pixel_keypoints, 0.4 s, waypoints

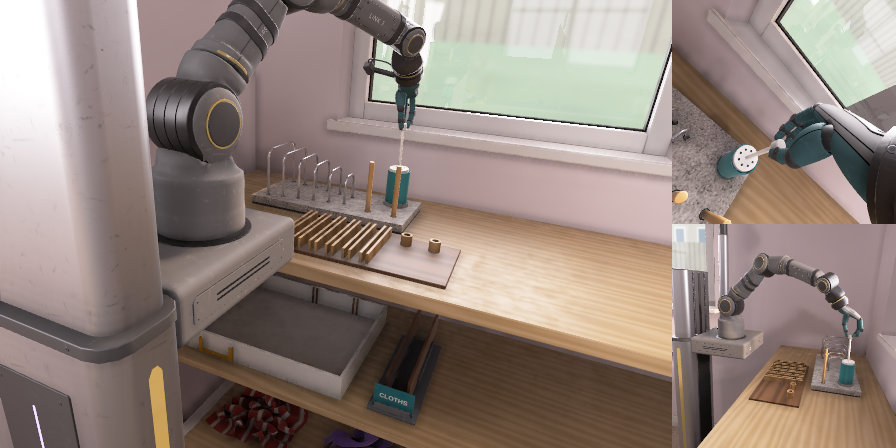R 160 -237 1071, -6 93 36, 40 -31 86, 9, tips 13 29 104, 19 52 104, 3 50 102. Base. Camera 388, 6 -93 -37

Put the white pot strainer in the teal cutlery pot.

R572275502564354505566352498t500505499i499498500m500498499 B500500500
